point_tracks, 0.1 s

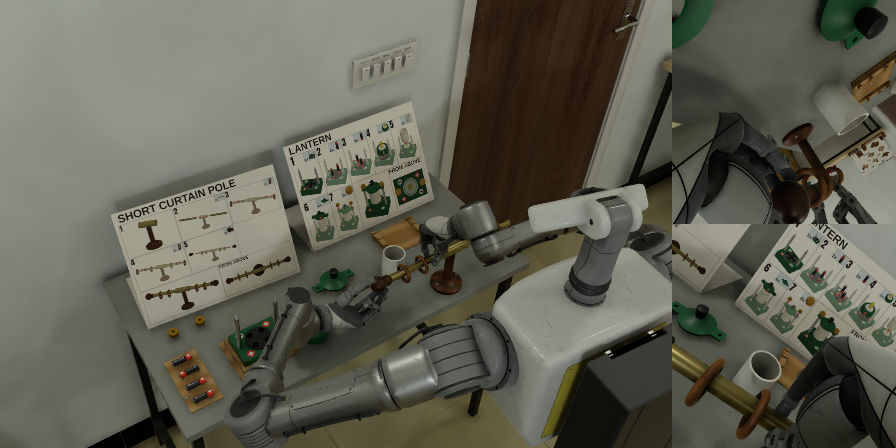R 236 82 1828, -1 73 68, -54 -58 61, 4, tips 16 36 134, 17 64 135, 7 49 68, -11 46 60. L 99 150 1770, 77 -64 1, -42 -51 -75, 36, tips 14 -22 134, 26 -74 135, 7 -74 135, -11 -43 71. Base. Camera 1441, 1 -73 -68
0: (435.1, 220.7, 1.746)
1: (432.9, 259.1, 1.820)
2: (426.9, 253.2, 1.835)
3: (0.016, 0.036, 0.134)
4: (0.017, 0.064, 0.135)
5: (0.007, 0.049, 0.068)
6: (-0.011, 0.046, 0.060)
10: (337.7, 317.2, 1.769)
11: (371.4, 280.0, 1.749)
12: (380.1, 290.4, 1.791)
13: (0.014, -0.022, 0.134)
14: (0.026, -0.074, 0.135)
15: (0.007, -0.074, 0.135)
16: (-0.011, -0.043, 0.071)
base: (0.000, 0.000, 0.000)

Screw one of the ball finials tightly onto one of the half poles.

0: (435.4, 220.5, 1.746)
1: (432.8, 258.3, 1.822)
2: (427.8, 253.4, 1.834)
3: (0.022, 0.069, 0.120)
4: (0.023, 0.033, 0.120)
10: (335.8, 314.4, 1.774)
11: (373.4, 282.2, 1.754)
12: (378.3, 288.0, 1.788)
13: (0.015, -0.027, 0.133)
14: (0.025, -0.074, 0.135)
15: (0.007, -0.071, 0.134)
16: (-0.011, -0.043, 0.072)
